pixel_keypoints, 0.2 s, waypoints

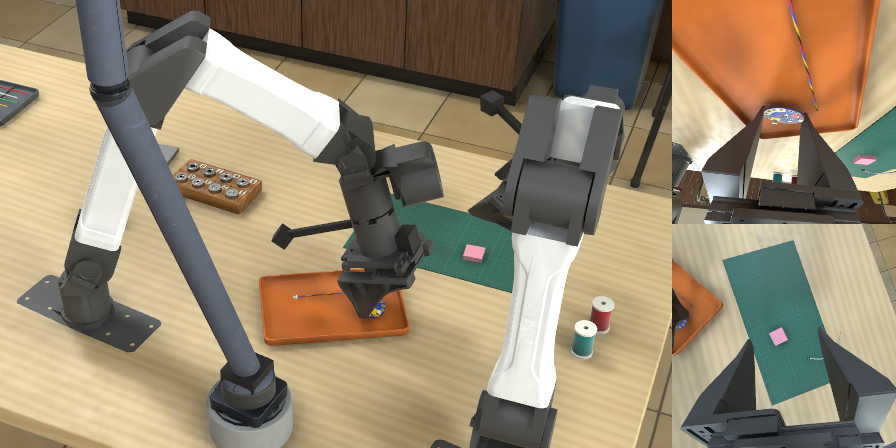R 207 -44 1516, -40 37 84, 53 -65 54, 75. L 43 102 1491, 26 84 48, 40 -55 73, 43. Camera 1007, 0 -79 -61

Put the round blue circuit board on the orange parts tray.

R699395500635482501665420499 L508500501538595498524631503
